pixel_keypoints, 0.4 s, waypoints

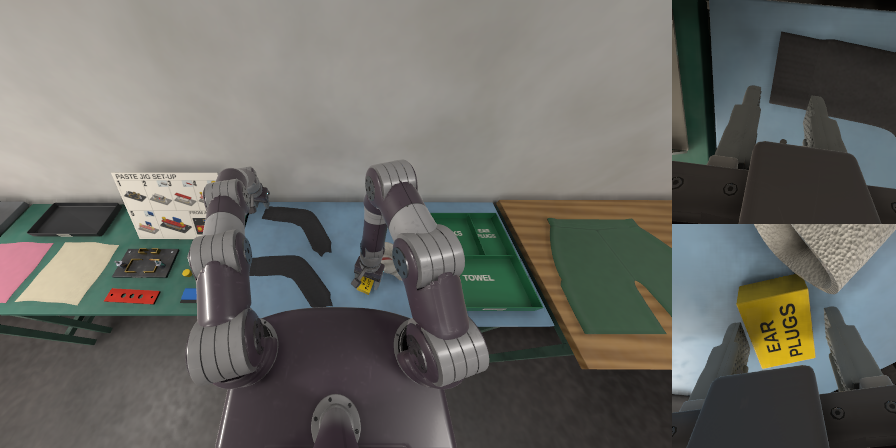R 119 220 855, 3 66 75, 90 30 -30, 64. L -329 -87 997, -5 35 93, 99 13 1, 38. Base. Head 0 56. Camera 863, 0 -56 -83

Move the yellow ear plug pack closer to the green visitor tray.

R532560500521579498539590502 L418450500 B500500500 E500500
